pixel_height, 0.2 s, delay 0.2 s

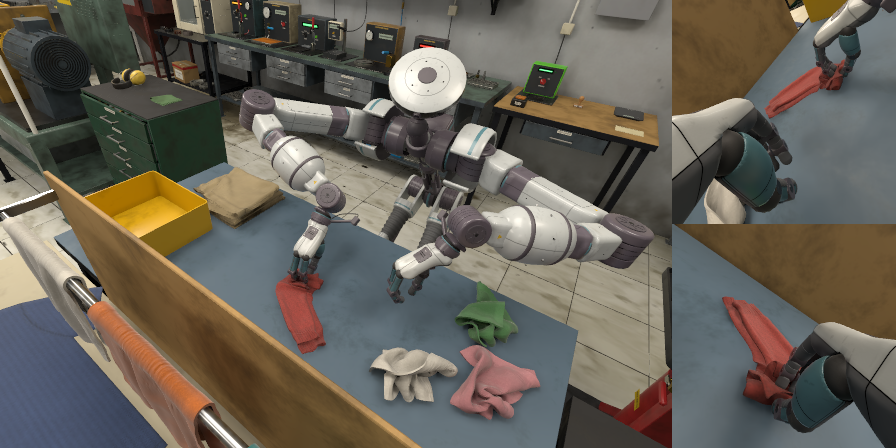R -50 800 773, -8 99 -13, -57 -15 -81, 13, tips 22 43 152, 30 75 154, 6 77 154. L 229 720 645, 0 100 1, 95 0 31, 20, tips 21 -38 153, 30 -78 154, 6 -79 154. Base. Camera 825, 3 61 79, 100 -5 0

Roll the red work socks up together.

R305275024500500500487t503525491i499482494m501490497 L405291105500500500501t500500500i500500500m500501500 B500500500
